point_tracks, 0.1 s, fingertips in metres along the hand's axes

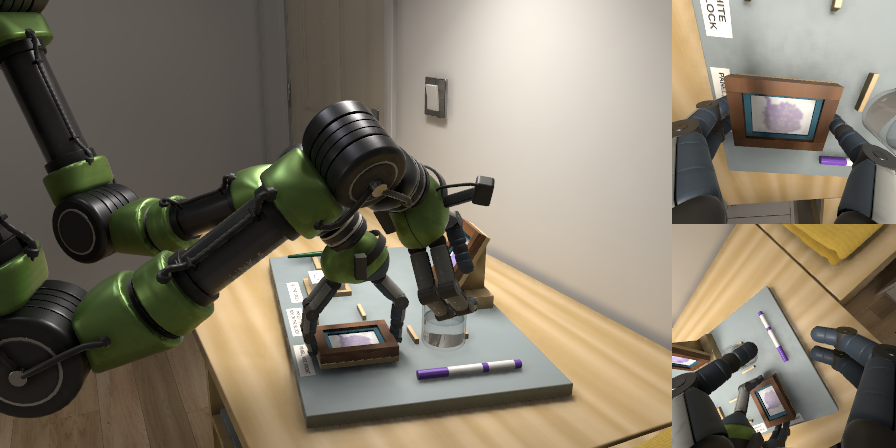R 145 74 715, 50 78 37, -25 54 -80, 54, tips 0 -36 133, 12 35 135, -12 35 135. L 27 155 873, 2 95 31, 98 -7 16, 99, tips 0 56 145, 12 -60 146, -12 -60 146. Base. Camera 1310, -2 -95 -30
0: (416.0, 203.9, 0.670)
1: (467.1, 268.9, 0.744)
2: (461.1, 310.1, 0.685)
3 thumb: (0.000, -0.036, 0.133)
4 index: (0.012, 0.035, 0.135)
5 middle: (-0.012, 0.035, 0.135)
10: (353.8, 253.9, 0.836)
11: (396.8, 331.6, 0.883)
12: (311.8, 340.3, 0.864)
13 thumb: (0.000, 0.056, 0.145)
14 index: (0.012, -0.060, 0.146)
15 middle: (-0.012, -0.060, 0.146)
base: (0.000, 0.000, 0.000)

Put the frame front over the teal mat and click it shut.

0: (414.7, 203.4, 0.670)
1: (466.1, 268.4, 0.744)
2: (460.0, 309.7, 0.685)
4 index: (0.012, 0.035, 0.134)
5 middle: (-0.012, 0.036, 0.135)
10: (353.0, 251.4, 0.835)
11: (391.0, 329.7, 0.880)
12: (316.5, 337.4, 0.864)
13 thumb: (0.000, 0.010, 0.138)
14 index: (0.012, -0.020, 0.145)
15 middle: (-0.012, -0.019, 0.144)
